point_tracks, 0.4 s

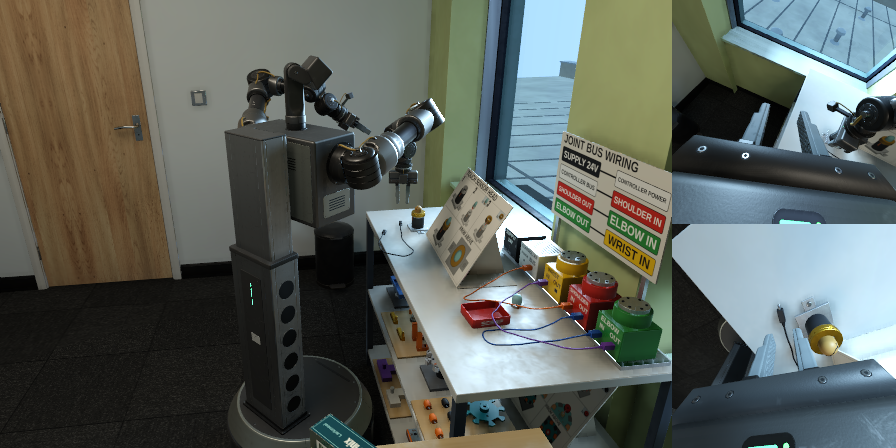R 265 -94 2060, 1 96 29, 99 2 -10, 26. L 122 -390 2144, 78 41 48, 35 34 -87, 40. Base. Camera 1601, -2 -93 -38
0: (402.2, 169.9, 2.026)
1: (395.6, 199.4, 2.063)
2: (407.1, 199.6, 2.058)
10: (342.1, 114.7, 2.087)
11: (367.3, 130.7, 2.118)
12: (361.5, 128.0, 2.170)
base: (0.000, 0.000, 0.000)

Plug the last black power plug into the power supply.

0: (400.6, 171.8, 2.037)
1: (394.1, 201.4, 2.069)
2: (405.6, 201.5, 2.064)
10: (342.1, 114.7, 2.086)
11: (367.3, 130.6, 2.117)
12: (361.6, 128.0, 2.169)
